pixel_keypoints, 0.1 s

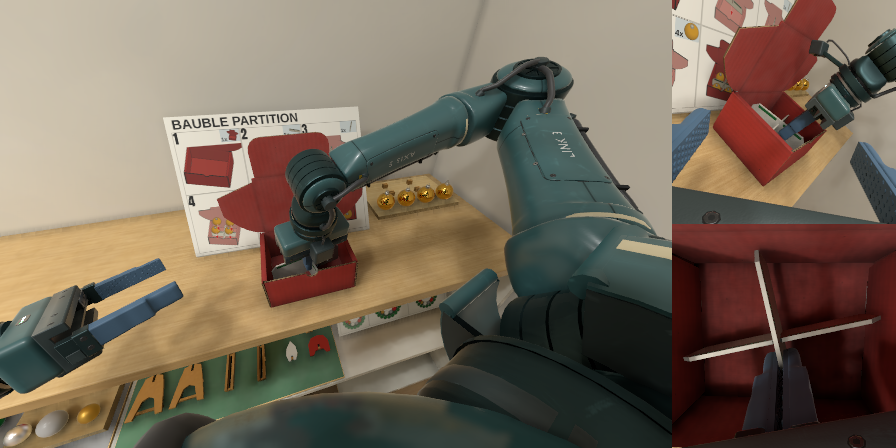R -50 75 440, -12 61 78, 87 -31 38, 2. L -233 73 296, 68 -41 61, 70 12 -70, 110. Base. Camera 1208, 0 -77 -63

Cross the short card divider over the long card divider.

R476506514471561514478557509 L186682500 B500500500
